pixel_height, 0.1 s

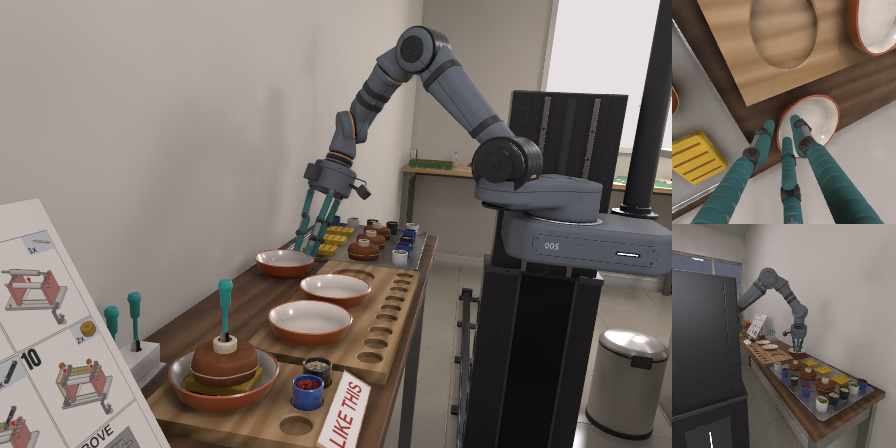R -49 309 1102, -29 92 -26, 23 -20 -95, 30. Base. Camera 359, 1 22 98, 100 -5 0

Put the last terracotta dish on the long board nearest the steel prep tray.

R305254034500500500500
